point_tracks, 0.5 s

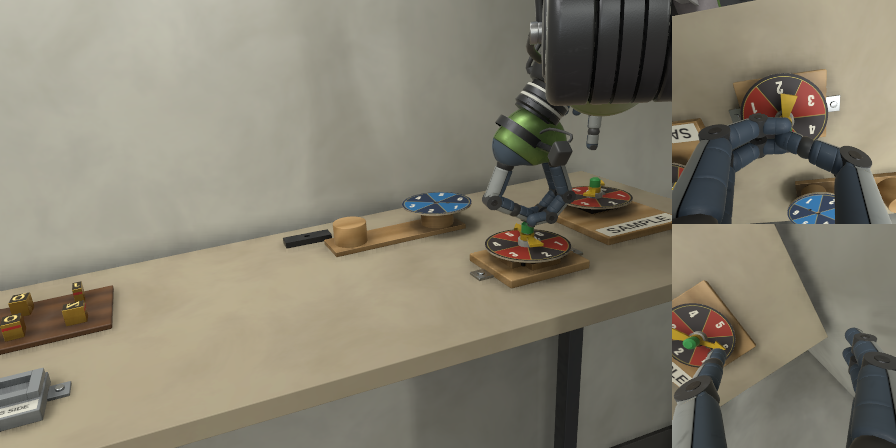R 425 -175 1016, 3 85 53, 10 -53 84, 126, tips 0 -75 146, 12 74 147, -12 74 147. L 254 2 777, 10 93 35, -99 13 -6, 0, tips 0 0 125, 12 -2 128, -12 -2 128. Camera 352, -9 -93 -35
0: (594.9, 52.5, 0.952)
1: (591.7, 139.3, 0.955)
2: (570.3, 106.5, 1.077)
3: (0.000, -0.075, 0.146)
4: (0.012, 0.074, 0.147)
5: (-0.012, 0.074, 0.147)
10: (528.1, 135.0, 0.736)
11: (519.4, 225.2, 0.777)
12: (534.1, 223.3, 0.778)
13: (0.000, 0.000, 0.125)
14: (0.012, -0.002, 0.128)
15: (-0.012, -0.002, 0.128)

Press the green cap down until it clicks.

0: (595.2, 52.3, 0.952)
1: (592.0, 139.2, 0.954)
2: (570.6, 106.3, 1.077)
10: (528.3, 149.3, 0.742)
11: (519.7, 238.1, 0.783)
12: (534.3, 236.1, 0.784)
13: (0.000, -0.009, 0.118)
14: (0.012, 0.007, 0.123)
15: (-0.012, 0.007, 0.122)
